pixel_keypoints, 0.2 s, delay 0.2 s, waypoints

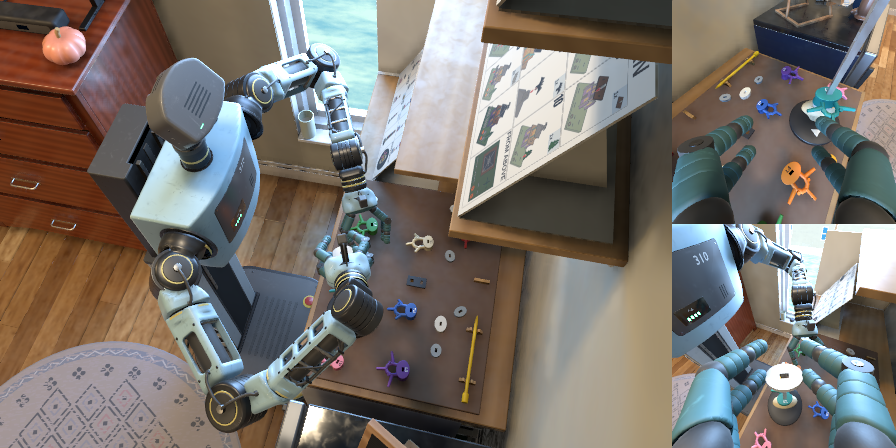R 11 45 1219, -11 -46 88, 98 -20 2, 33, tips 19 -25 131, 19 25 131, -19 27 131, -19 -27 131. L 82 43 1492, 26 95 17, -96 27 -6, 64, tips 19 40 131, 19 -40 131, -19 -40 131, -19 40 131. Base. Camera 2257, -8 -50 -87

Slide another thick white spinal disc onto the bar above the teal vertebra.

R510563513490522511514514512t500500500m500477493r500522493 L520455500514533500549517500t500500500i500499500m500500500r500500500 B500500500
